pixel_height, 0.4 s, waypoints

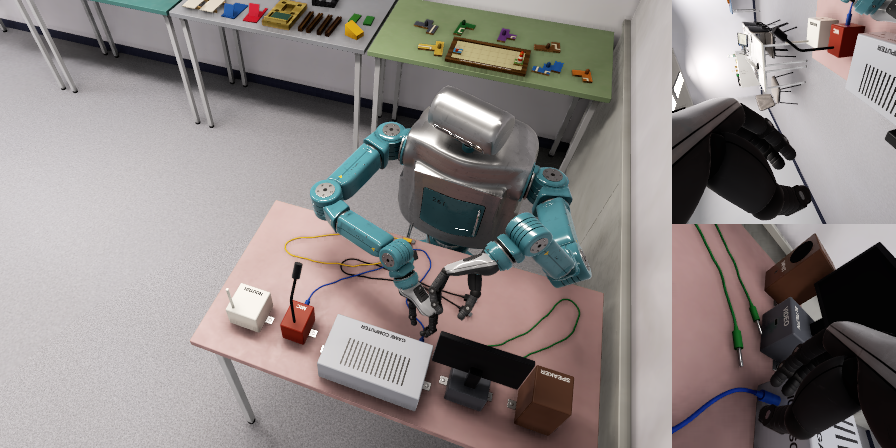R 216 1204 627, -6 97 -23, 70 -12 -71, 22, tips 15 28 124, 21 65 126, 4 66 126. L 233 913 511, -26 65 -72, 94 0 -35, 30, tips 15 -24 124, 21 -69 126, 4 -69 125. Base. Camera 1286, -1 77 63, 100 1 0

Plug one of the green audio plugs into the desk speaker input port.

R413312087489550494499t500500500i500500500m500500500 L450309372500500500499t500500500m500501500 B500500500
